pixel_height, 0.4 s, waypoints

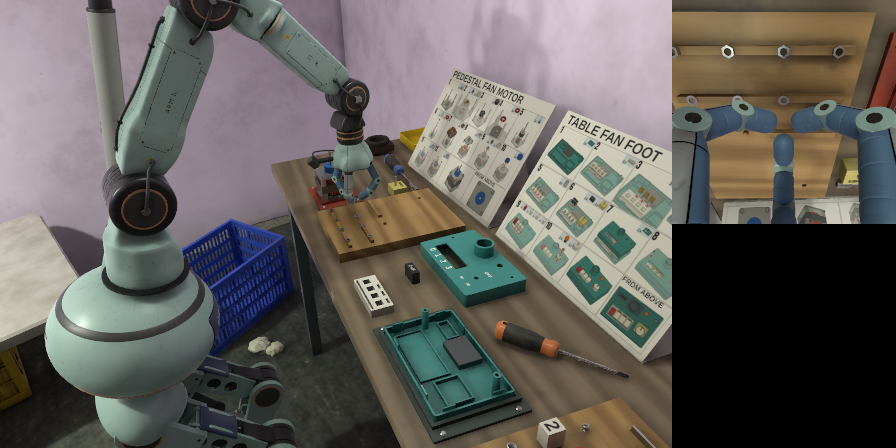R -7 557 1069, 0 100 1, 26 -1 97, 15, tips 0 -15 132, 13 8 132, -14 8 133. Base. Camera 633, -5 50 87, 100 9 0

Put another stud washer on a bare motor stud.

R356216030499500500499t500500500i500500500m500499500 B500500500
